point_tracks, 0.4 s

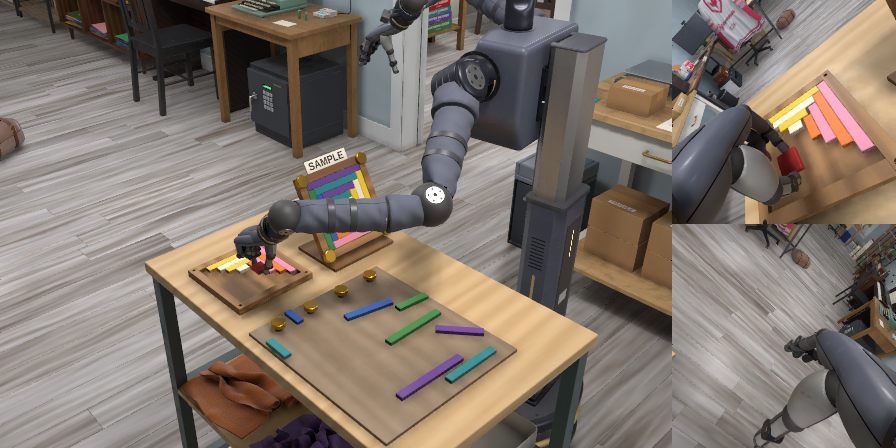R 121 -448 2047, 2 86 51, -76 -32 57, 96, tips 15 -12 123, 21 106 124, 4 106 125, -13 107 122, -28 104 102. L -176 93 1672, -6 82 57, 69 45 -57, 15, tips 15 -25 124, 15 -66 125, 7 -44 66, -10 -41 60, -21 -40 54. Base. Camera 992, -2 -86 -51
0: (378.1, 21.9, 1.986)
1: (394.2, 68.5, 2.014)
2: (361.6, 60.6, 2.080)
3: (0.015, -0.012, 0.123)
4: (0.021, 0.106, 0.124)
5: (0.004, 0.106, 0.125)
6: (-0.013, 0.107, 0.122)
7: (-0.028, 0.104, 0.102)
10: (258.4, 220.8, 1.603)
11: (263.4, 267.1, 1.662)
12: (253.8, 259.8, 1.682)
13: (0.015, -0.025, 0.124)
14: (0.015, -0.066, 0.125)
15: (0.007, -0.044, 0.066)
16: (-0.010, -0.041, 0.060)
17: (-0.021, -0.040, 0.054)
base: (0.000, 0.000, 0.000)

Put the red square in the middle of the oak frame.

0: (378.0, 21.8, 1.986)
1: (394.1, 68.4, 2.014)
2: (361.5, 60.6, 2.080)
10: (249.2, 224.1, 1.657)
11: (251.4, 266.5, 1.723)
12: (246.2, 262.0, 1.735)
13: (0.015, -0.029, 0.123)
14: (0.015, -0.062, 0.124)
16: (-0.011, -0.041, 0.060)
